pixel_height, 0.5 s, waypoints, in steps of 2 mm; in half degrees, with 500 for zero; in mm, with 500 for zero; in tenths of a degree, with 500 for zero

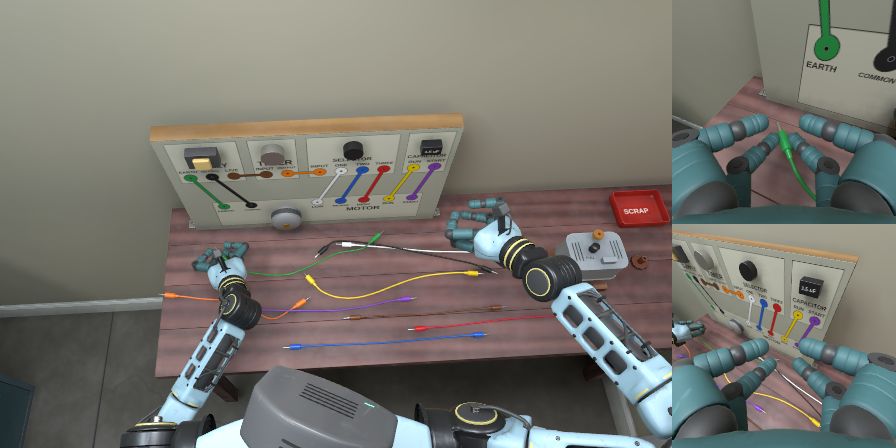R 233 856 465, -49 43 76, 84 0 55, 25, tips 19 -21 109, 19 21 110, -19 17 131, -19 -17 131. L -281 1130 513, -37 43 82, 91 0 41, 25, tips 19 20 109, 19 -21 109, -19 -12 133, -19 12 134. Base. Camera 1996, 0 89 46, 100 0 0

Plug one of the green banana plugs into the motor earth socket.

R459212570500500500501t500500500i500500500m500500500r500500500 L219249433500500500499t500499499i500500500m500515493r500487495 B496545500
